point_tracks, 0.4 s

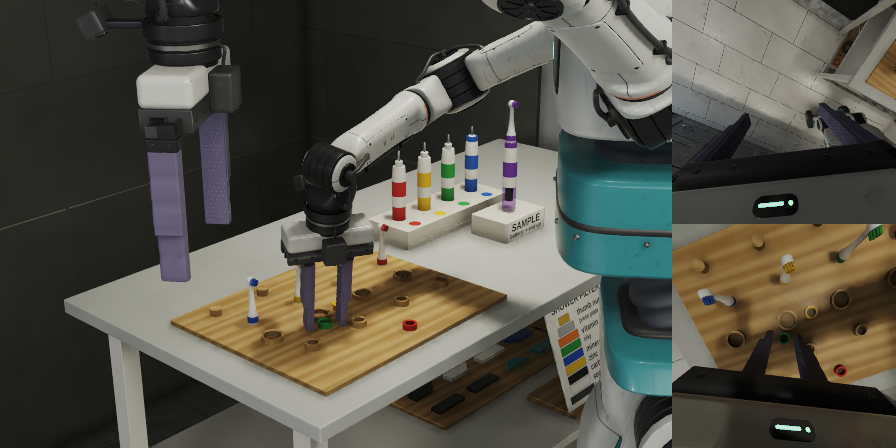R -17 143 1705, -3 86 51, 96 -13 27, 40. L -127 12 1027, 2 93 36, 17 -36 92, 128. Base. Camera 769, -2 -93 -36
0: (325.9, 250.3, 1.644)
1: (305.1, 320.2, 1.697)
2: (342.9, 314.2, 1.713)
10: (187.7, 109.4, 0.984)
11: (218.0, 208.4, 1.095)
12: (172.7, 268.2, 0.959)
base: (0.000, 0.000, 0.000)

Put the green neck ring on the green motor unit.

0: (325.9, 250.2, 1.644)
1: (317.8, 318.1, 1.702)
2: (330.4, 316.1, 1.707)
10: (188.0, 109.5, 0.984)
11: (218.3, 208.5, 1.095)
12: (173.0, 268.3, 0.959)
